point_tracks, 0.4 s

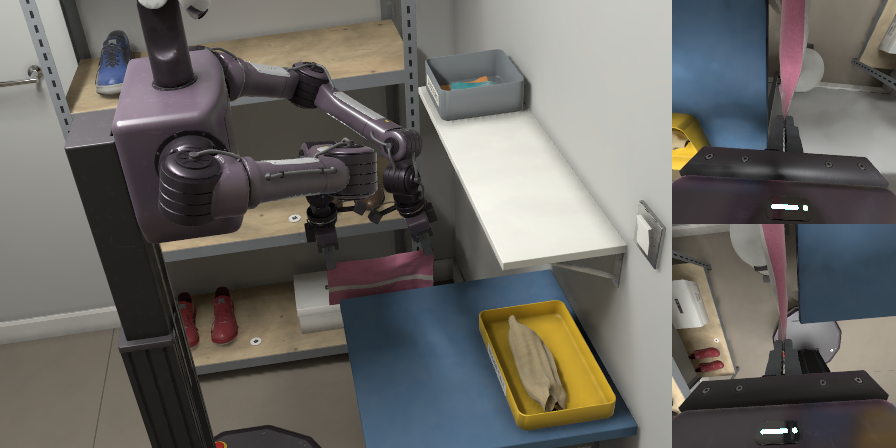R -13 91 1844, 13 81 57, 11 56 -82, 2. L 215 57 1854, 34 75 57, -12 -56 82, 2. Base. Camera 1207, -9 -82 -57
0: (322.6, 219.9, 1.775)
1: (329.0, 258.8, 1.853)
2: (330.1, 264.5, 1.834)
10: (411.9, 208.5, 1.786)
11: (425.3, 244.6, 1.863)
12: (427.3, 250.1, 1.845)
base: (0.000, 0.000, 0.000)

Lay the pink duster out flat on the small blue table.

0: (323.9, 232.6, 1.785)
1: (330.2, 270.5, 1.863)
2: (331.1, 275.8, 1.846)
10: (412.6, 221.4, 1.796)
11: (426.0, 256.7, 1.873)
12: (427.8, 261.8, 1.856)
